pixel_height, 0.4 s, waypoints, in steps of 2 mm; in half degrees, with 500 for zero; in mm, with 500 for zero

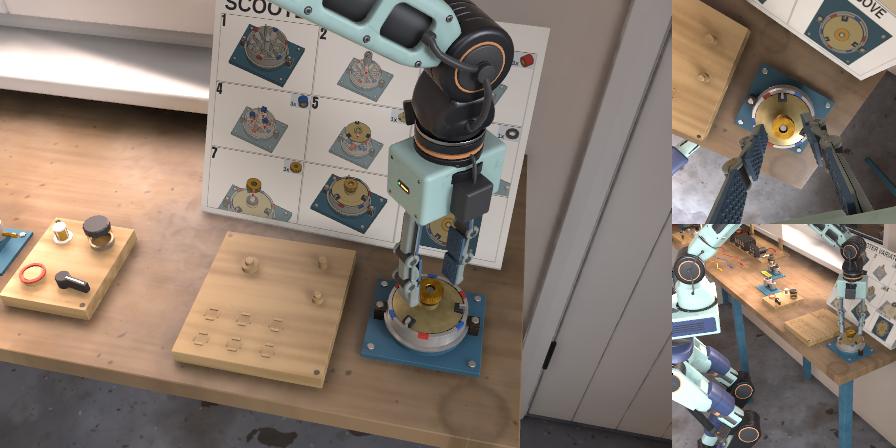R 99 563 483, 1 100 -1, 86 0 52, 48. Camera 1415, -1 71 71, 100 1 0

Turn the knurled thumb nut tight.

R424231466
